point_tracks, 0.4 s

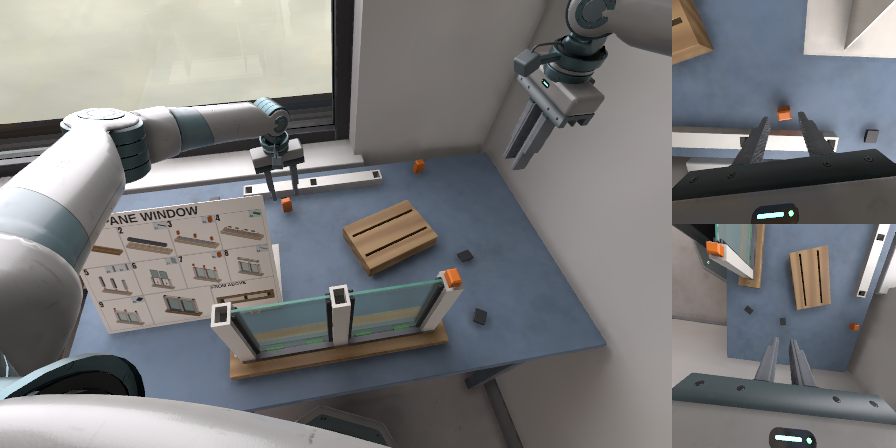R 337 -124 618, 0 59 81, -16 -80 58, 20. L -149 -92 960, 0 59 81, -94 28 -20, 53. Base. Head 14 54. Camera 805, 0 -58 -81
0: (548.6, 99.5, 0.521)
1: (520.2, 163.9, 0.606)
2: (510.1, 149.4, 0.629)
10: (277.7, 161.1, 0.863)
11: (271.4, 194.8, 0.953)
12: (295.8, 188.3, 0.967)
base: (0.000, 0.000, 0.000)
head: (0.244, 0.942)

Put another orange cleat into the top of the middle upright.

0: (548.7, 99.5, 0.521)
1: (520.2, 163.9, 0.606)
2: (510.1, 149.4, 0.629)
10: (279.6, 170.6, 0.888)
11: (273.2, 202.5, 0.978)
12: (297.0, 196.1, 0.992)
